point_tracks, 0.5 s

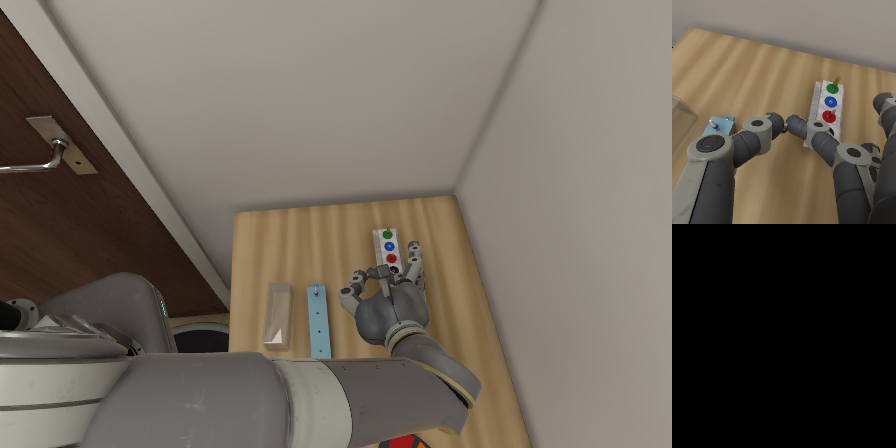R 58 98 717, -22 -36 91, 96 -27 13, 0, tips 0 -12 175, 30 97 175, 0 12 178, -30 100 175. Camera 763, 0 -50 -87
0: (389.3, 313.7, 0.608)
1: (361.5, 278.0, 0.716)
2: (372.0, 274.8, 0.718)
3: (0.000, -0.012, 0.175)
4: (0.030, 0.097, 0.175)
5: (0.000, 0.012, 0.178)
6: (-0.030, 0.100, 0.175)

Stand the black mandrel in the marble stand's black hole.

0: (414.7, 299.0, 0.641)
1: (391.3, 264.8, 0.751)
2: (401.5, 263.2, 0.752)
3: (0.000, -0.006, 0.173)
4: (0.030, 0.095, 0.175)
5: (0.000, 0.001, 0.173)
6: (-0.030, 0.099, 0.175)
